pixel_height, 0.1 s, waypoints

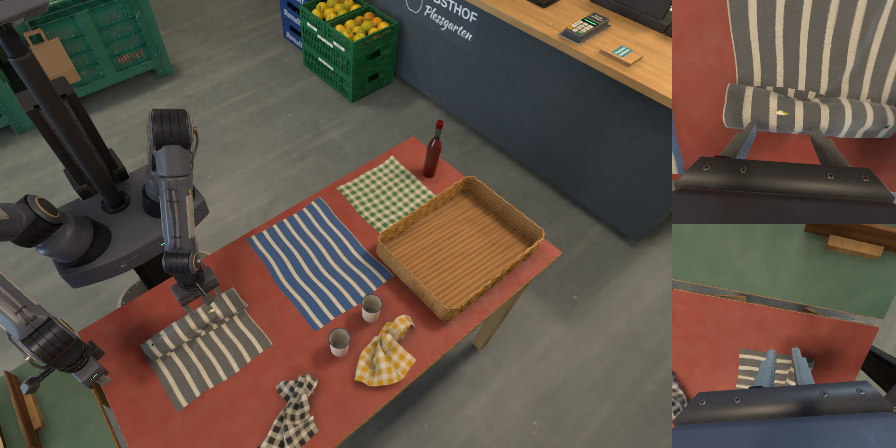R -565 1044 330, 0 100 0, -80 0 60, 22. L -386 1144 569, 0 100 0, -80 0 -60, 78. Base. Camera 1216, -1 80 59, 100 1 0

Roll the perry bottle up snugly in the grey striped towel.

R099375171 L204302064500499500500 B500499500
